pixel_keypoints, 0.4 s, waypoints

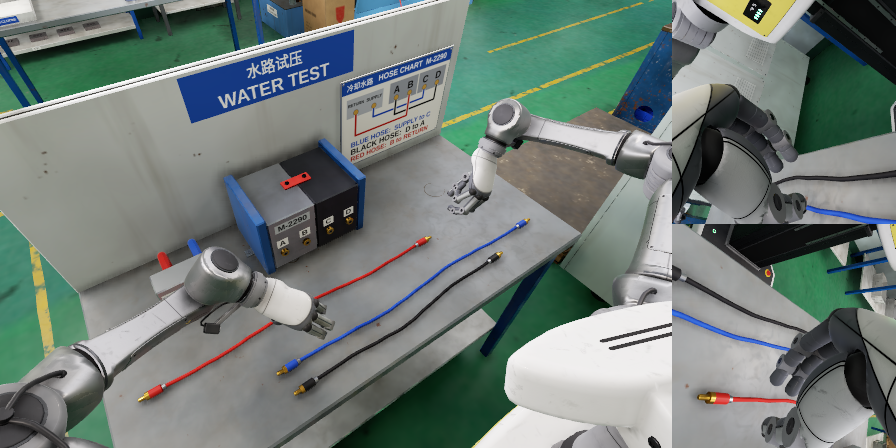R 306 -62 999, -51 39 76, 0 89 -46, 29, tips 15 28 134, 26 73 135, 6 73 135, -11 44 71. L -49 206 781, 33 43 84, -89 -16 43, 29, tips 15 -28 134, 26 -73 135, 6 -73 135, -11 -43 72. Base. Camera 876, -1 -67 -74

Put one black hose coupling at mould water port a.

R666452502638487503647506505t499500500i500500500m500500500r500500500 L462646516465671507483696499t500500500i500501500m500500500r500500500 B500500500
